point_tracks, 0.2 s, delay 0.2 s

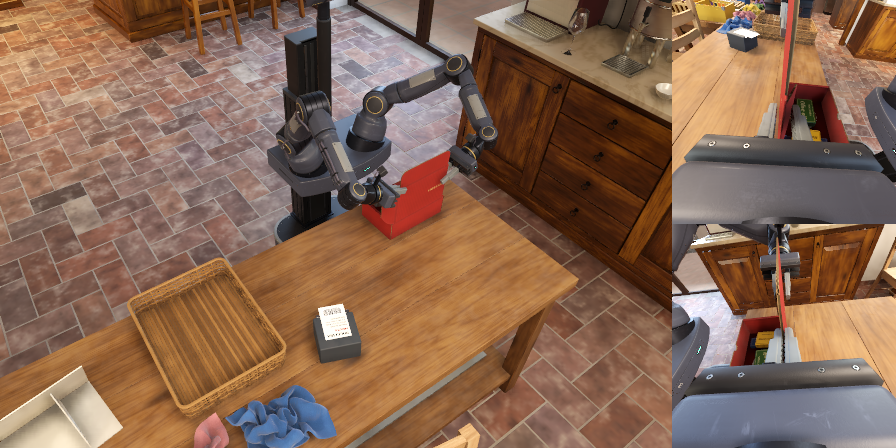R 213 -112 1717, 74 -13 66, 59 59 -55, 3. L 362 -159 1830, -76 64 -11, -58 -59 56, 20. Base. Camera 2112, 0 -71 -71
0: (375.0, 191.8, 1.638)
1: (398.4, 186.7, 1.723)
2: (403.0, 190.6, 1.711)
10: (465.1, 155.1, 1.842)
11: (435.8, 173.9, 1.841)
12: (443.8, 180.2, 1.818)
base: (0.000, 0.000, 0.000)

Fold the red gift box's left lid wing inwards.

0: (375.1, 191.8, 1.639)
1: (396.0, 184.6, 1.731)
2: (405.7, 192.8, 1.705)
10: (464.8, 155.1, 1.843)
11: (437.6, 175.5, 1.835)
12: (441.9, 178.8, 1.823)
